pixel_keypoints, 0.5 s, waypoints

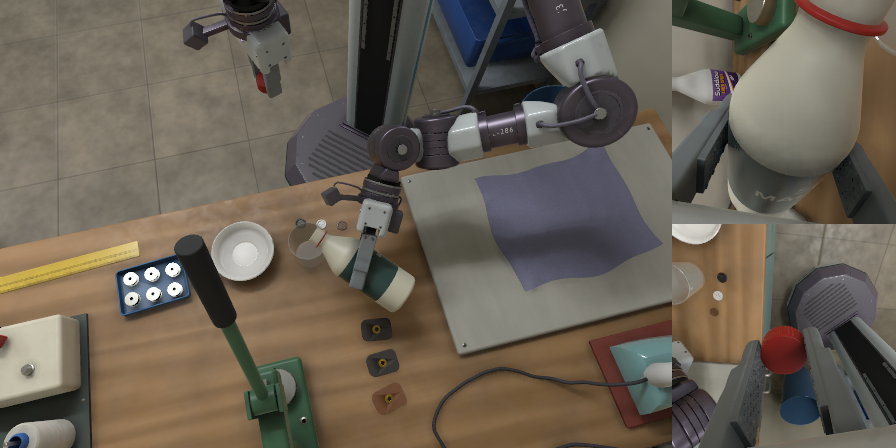R -107 -220 703, 1 37 93, -55 -78 31, 32. L 37 91 767, -24 95 20, 9 -19 98, 70. Camera 841, -1 -37 -93

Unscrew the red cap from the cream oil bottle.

R418202500438303503426279497 L534474501525570484518585501
